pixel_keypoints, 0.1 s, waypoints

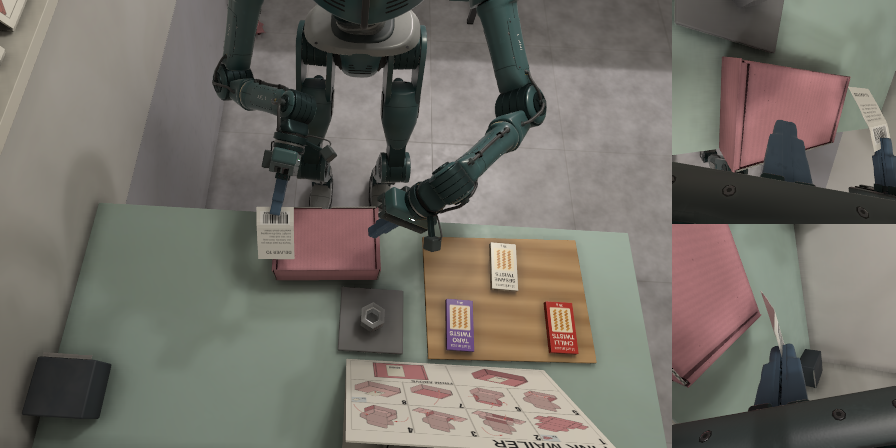R -122 -31 977, -22 97 10, 0 10 -99, 0. L 80 15 983, -59 41 70, -81 -29 -51, 0. Base. Camera 1063, 0 -38 -93

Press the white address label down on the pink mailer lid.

R481389519468474508468474514 L579474498533509497542514500 B500500500
